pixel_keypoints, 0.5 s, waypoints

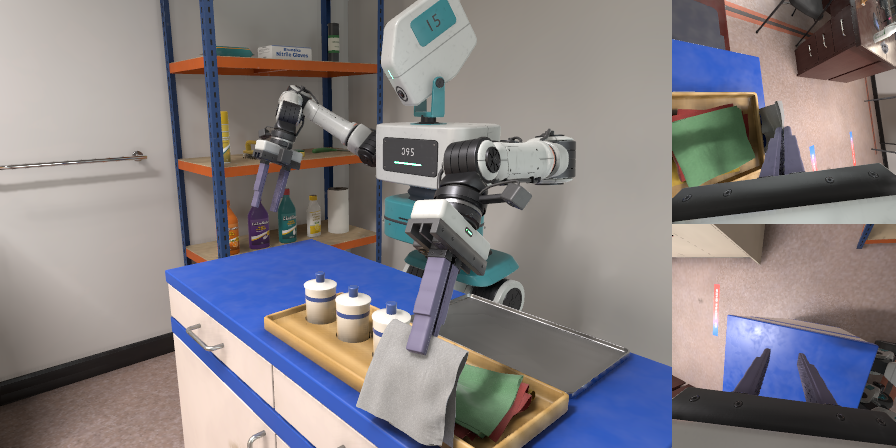R -194 -52 1340, -26 97 2, 73 18 65, 50. L 103 145 587, -32 89 -33, -63 -46 -63, 3. Base. Camera 404, -1 -97 -24

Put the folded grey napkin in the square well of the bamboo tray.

R440407500 L648556594624673598630680591 B500500500
